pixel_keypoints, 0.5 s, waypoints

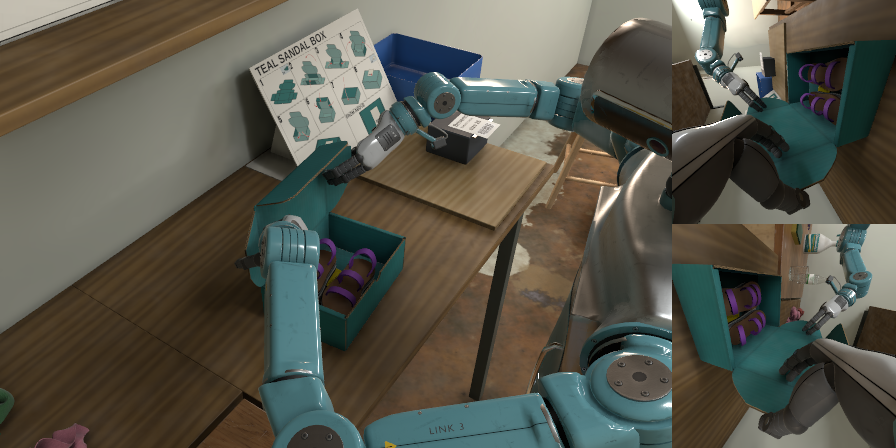R 8 -107 1210, -70 27 66, -44 57 -70, 61, tips 14 7 124, 21 83 125, 4 82 125. L -123 40 1025, -66 22 72, -54 52 -66, 60, tips 14 -6 124, 21 -81 126, 4 -81 125. Base. Camera 853, -1 -78 -62

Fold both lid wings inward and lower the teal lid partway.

R548400471520411482494435492t501505500i500499500m500500500 L491494523427555501444511504t501495500i500499499m500499500
